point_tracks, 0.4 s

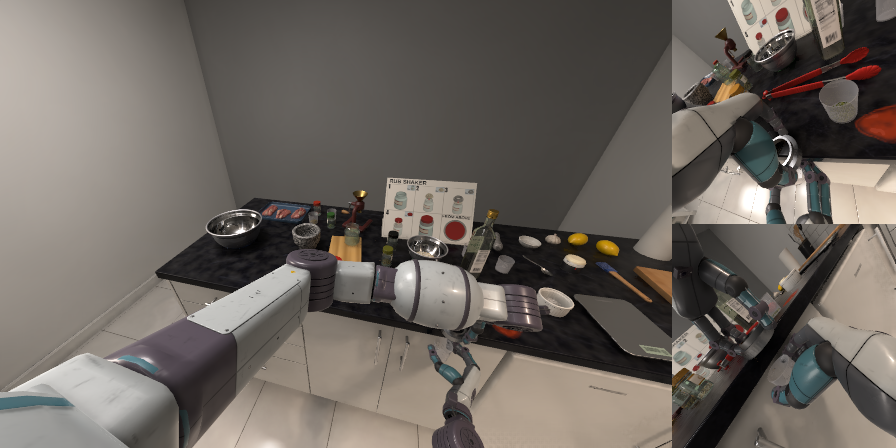R 342 397 718, -19 -32 93, 98 -10 17, 46, tips 21 24 153, 30 90 155, 6 91 155. L 373 313 690, 0 87 49, 24 48 -84, 61, tips 20 -15 153, 30 -95 155, 5 -98 155. Base. Camera 1555, 0 -86 -51
0: (469.7, 383.6, 0.607)
1: (432.2, 348.9, 0.713)
2: (450.8, 344.9, 0.724)
3: (0.021, 0.024, 0.153)
4: (0.030, 0.090, 0.155)
5: (0.006, 0.091, 0.155)
10: (467.7, 297.1, 0.630)
11: (465.9, 336.6, 0.655)
12: (447.5, 313.8, 0.724)
13: (0.020, -0.015, 0.153)
14: (0.030, -0.095, 0.155)
15: (0.005, -0.098, 0.155)
base: (0.000, 0.000, 0.000)

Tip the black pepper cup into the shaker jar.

0: (474.6, 384.8, 0.604)
1: (436.8, 349.7, 0.711)
2: (454.4, 345.9, 0.721)
3: (0.021, 0.026, 0.153)
4: (0.030, 0.089, 0.155)
5: (0.006, 0.090, 0.154)
10: (472.2, 300.0, 0.623)
11: (468.3, 337.5, 0.654)
12: (452.8, 318.5, 0.710)
13: (0.022, -0.051, 0.146)
14: (0.030, -0.074, 0.151)
15: (0.006, -0.084, 0.152)
